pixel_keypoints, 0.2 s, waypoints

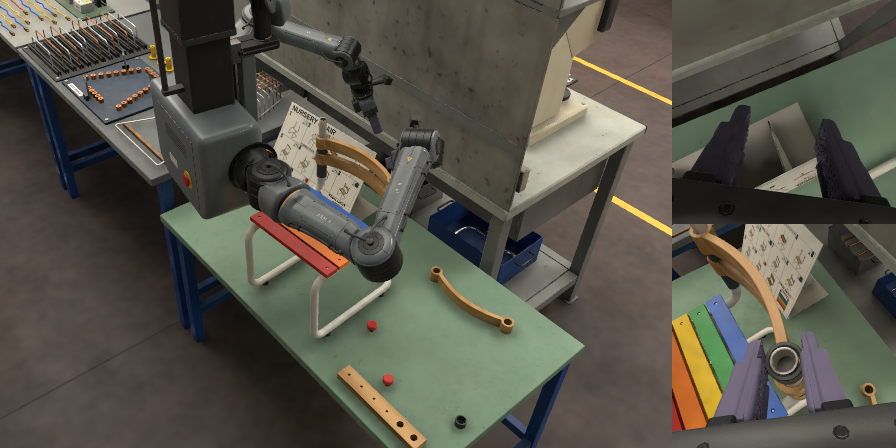R 159 -164 1840, -28 3 96, 94 -21 28, 29. L 131 -329 2306, 34 68 65, 14 65 -75, 55. Base. Camera 1593, 3 -75 -66

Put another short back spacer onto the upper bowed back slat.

R576410509554419511561416506 L527307500 B500500500
